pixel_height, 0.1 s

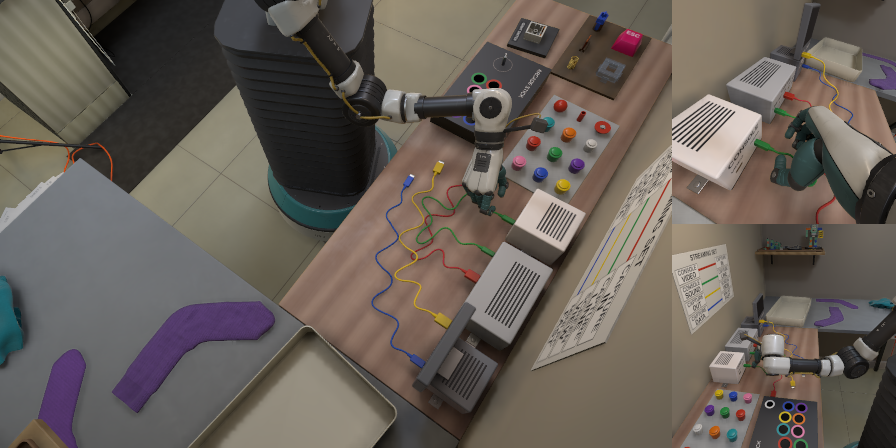R 283 942 466, 37 89 -28, -55 -3 -83, 17, tips 17 25 107, 17 69 108, 7 44 74, -10 40 66, -21 39 60. Base. Camera 1012, -8 91 42, 100 9 0

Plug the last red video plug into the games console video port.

R494195083500481500501t500500500i500500500m500500500l500500500
